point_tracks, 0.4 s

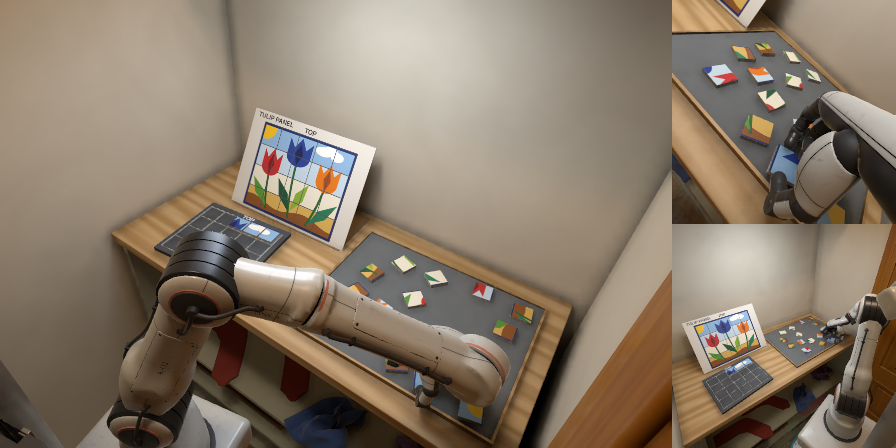R 179 325 942, -15 75 64, 23 -60 76, 24, tips 24 34 155, 24 96 157, 9 61 97, -14 57 87, -30 57 78. Base. Camera 858, 4 -78 -62
0: (437.7, 345.5, 0.865)
1: (420.0, 388.1, 0.926)
2: (421.8, 370.0, 0.959)
3: (0.024, 0.034, 0.155)
4: (0.024, 0.096, 0.157)
5: (0.009, 0.061, 0.097)
6: (-0.014, 0.057, 0.087)
7: (-0.030, 0.057, 0.078)
base: (0.000, 0.000, 0.000)

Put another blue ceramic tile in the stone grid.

0: (416.1, 320.3, 0.880)
1: (399.7, 359.8, 0.948)
2: (403.3, 349.2, 0.969)
3: (0.024, 0.040, 0.154)
4: (0.025, 0.088, 0.154)
5: (0.009, 0.062, 0.091)
6: (-0.015, 0.058, 0.082)
7: (-0.030, 0.058, 0.074)
